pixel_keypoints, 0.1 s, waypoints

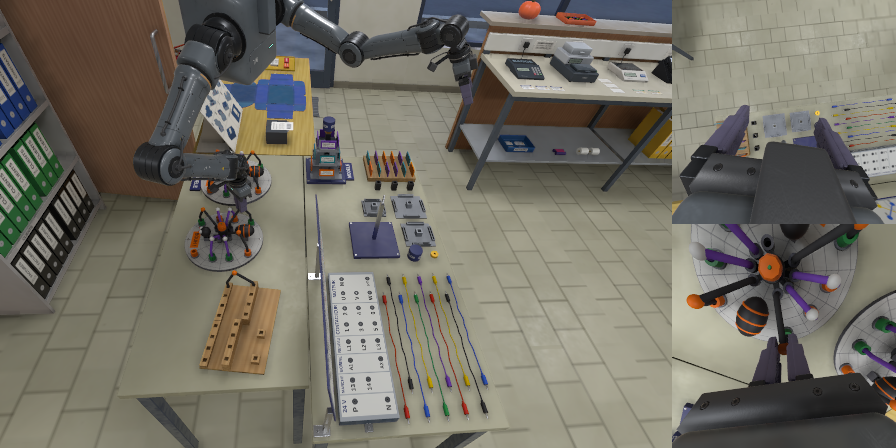R -366 -66 1390, -8 68 73, -69 -57 45, 14. L 443 -442 1208, 42 66 62, -21 74 -64, 94. Base. Camera 1133, 8 -68 -73

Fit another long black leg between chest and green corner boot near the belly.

R402440505407477507404473502 B500500500
